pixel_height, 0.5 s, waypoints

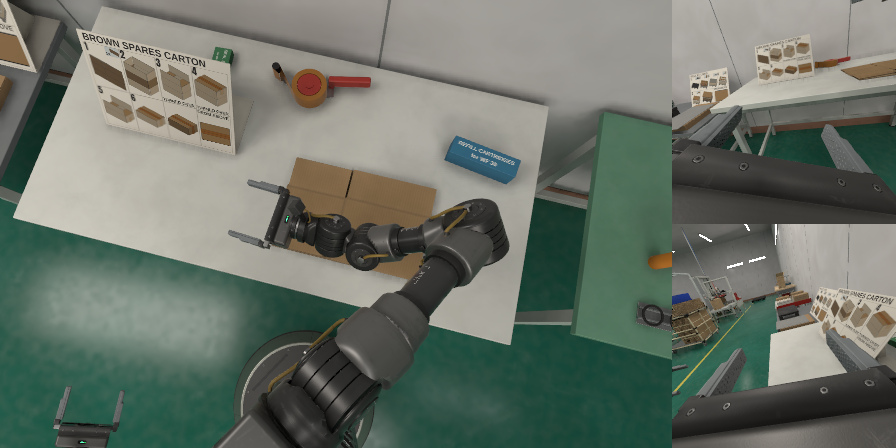R -206 946 243, -95 7 31, 31 0 95, 110. L -603 1159 -177, 12 7 99, 90 40 -14, 110. Base. Camera 1271, 0 98 22, 100 0 0

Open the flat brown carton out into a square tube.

R243207326 L094392113 B500500331
